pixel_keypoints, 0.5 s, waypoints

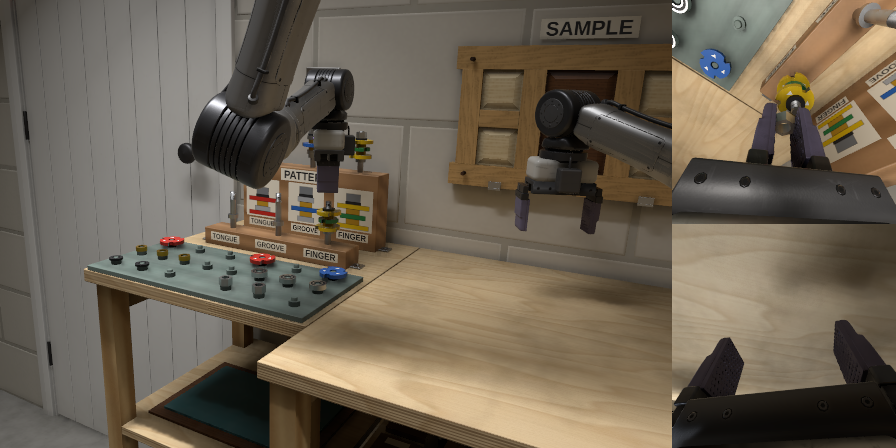R 353 -2 881, -3 97 24, 100 5 -7, 94. L -16 -73 1020, -3 97 24, -5 -24 97, 18. Base. Camera 325, 3 -97 -24

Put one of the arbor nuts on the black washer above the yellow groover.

R725386500680495500752499500 L494343515491437510494441519 B500500500
